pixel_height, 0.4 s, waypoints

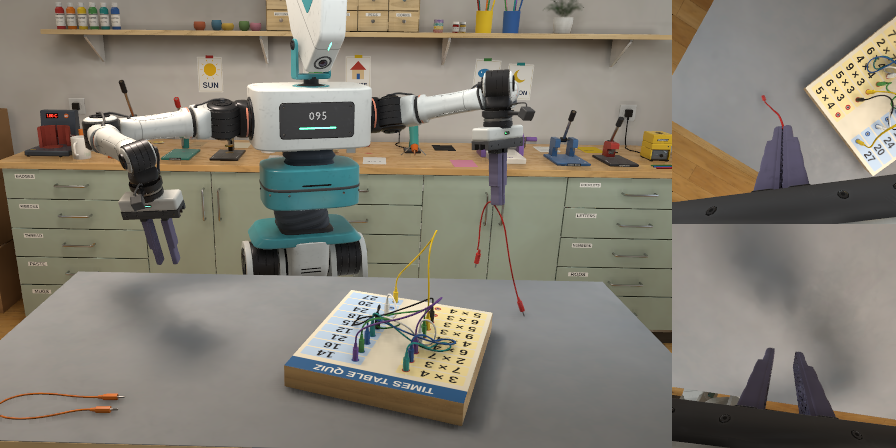R -383 508 1331, 10 96 24, -99 8 11, 27. L 374 373 1364, 6 99 -11, -77 -2 -63, 1. Base. Camera 660, 0 30 95, 100 -1 0

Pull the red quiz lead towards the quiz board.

R167257152500500500500 L430188290510487507499 B500500500
